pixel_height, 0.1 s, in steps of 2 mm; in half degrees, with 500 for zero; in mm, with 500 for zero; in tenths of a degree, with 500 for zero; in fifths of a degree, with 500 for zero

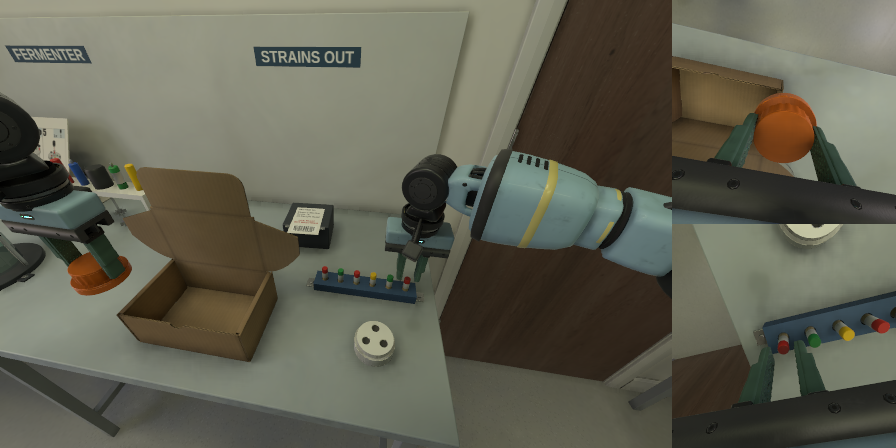R 148 389 363, 1 100 1, -98 0 18, 24. L -366 279 276, -1 100 0, -98 -1 18, 57. Base. Head 0 36. Camera 1276, 0 59 81, 100 0 0

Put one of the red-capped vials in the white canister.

R407278436 L094265499500500500487 B500500500
